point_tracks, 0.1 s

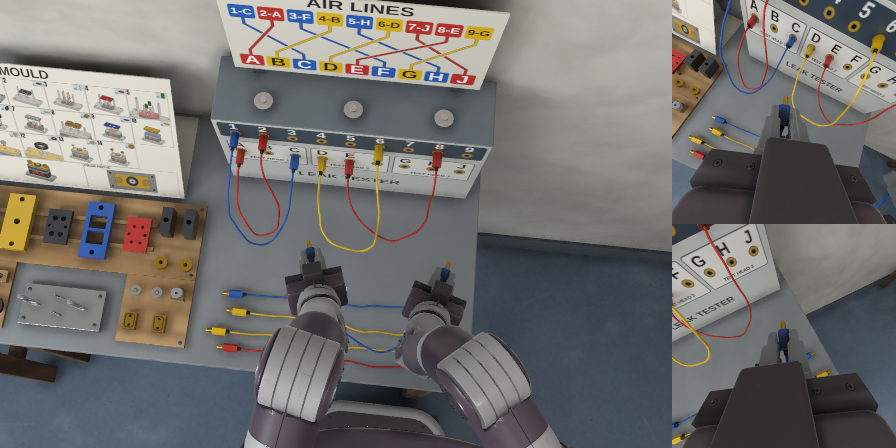R 194 100 1308, 28 -45 85, 92 38 -11, 15. L -43 62 1271, -11 -49 86, 98 -19 1, 15. Base. Camera 1487, 0 -28 -96
0: (430.5, 315.0, 1.207)
1: (432.7, 274.5, 1.310)
2: (450.9, 282.1, 1.306)
10: (316.8, 298.0, 1.168)
11: (320.6, 256.3, 1.271)
12: (300.9, 260.2, 1.271)
base: (0.000, 0.000, 0.000)

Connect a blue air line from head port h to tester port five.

0: (425.8, 314.4, 1.207)
1: (432.6, 275.7, 1.310)
2: (443.1, 280.0, 1.307)
10: (311.8, 297.5, 1.169)
11: (312.3, 256.7, 1.273)
12: (301.0, 259.0, 1.273)
base: (0.000, 0.002, 0.000)
